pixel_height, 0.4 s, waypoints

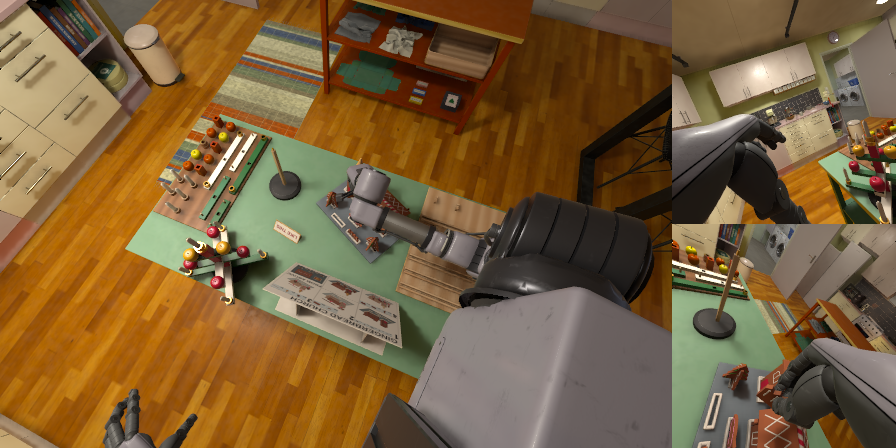R 61 792 421, 5 100 -4, -20 5 98, 2, tips 15 37 124, 21 54 125, 5 54 125, -12 43 55, -28 40 51. L -324 607 -136, -28 82 50, 79 49 -37, 96, tips 15 12 123, 26 -105 124, 5 -106 125, -16 -106 122, -40 -102 103. Base. Head -59 69. Camera 1001, 0 93 36, 100 0 0

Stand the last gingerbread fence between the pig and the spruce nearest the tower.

R345201154508552497499t501510497i499494497m500496498r500500500l500500500 L160410394500500500500 B500500500 E500500
